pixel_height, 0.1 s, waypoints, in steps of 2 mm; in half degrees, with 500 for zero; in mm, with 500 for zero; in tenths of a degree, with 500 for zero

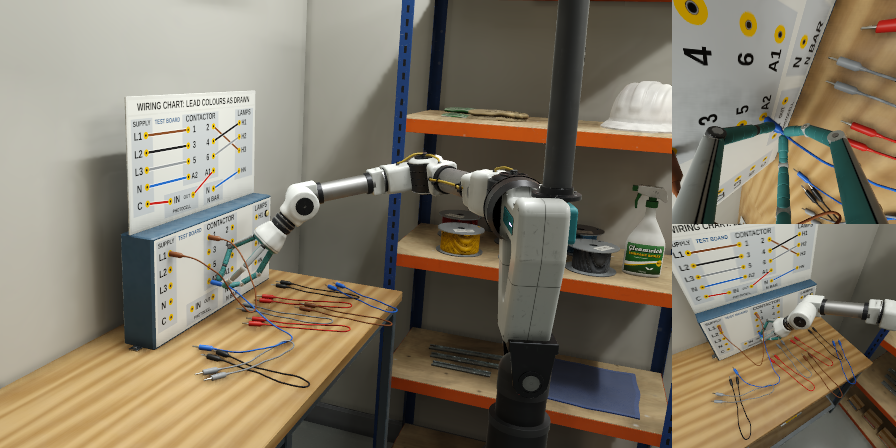R -261 574 1617, -66 74 -13, 69 52 -51, 11, tips 0 -22 200, 6 3 198, -7 3 198. Base. Camera 1525, 1 24 97, 100 -5 0

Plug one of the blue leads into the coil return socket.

R220281477500499500489t500502500i495498497m507497498 B500500500
